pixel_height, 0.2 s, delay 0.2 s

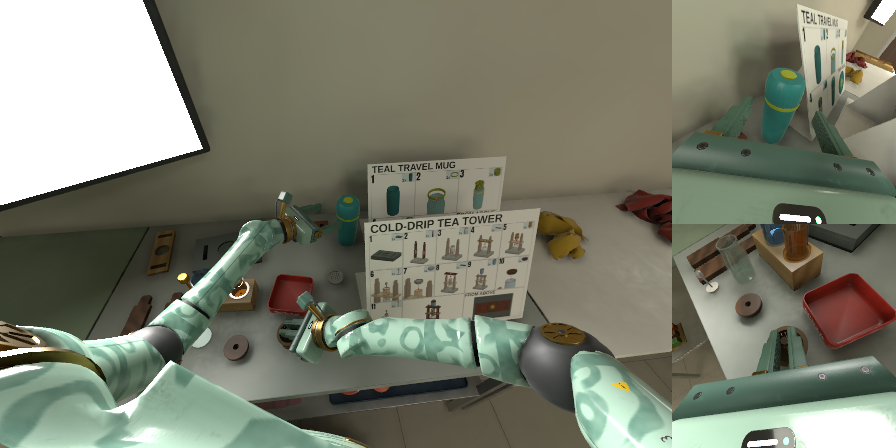R -115 604 242, -72 62 29, 37 -1 93, 12. L -25 504 522, 75 25 61, 63 -1 -78, 84. Base. Head 22 46. Camera 668, 0 72 70, 100 0 0

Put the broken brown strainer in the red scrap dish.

R285323089500502500488 L326215164500500500500 B500500500
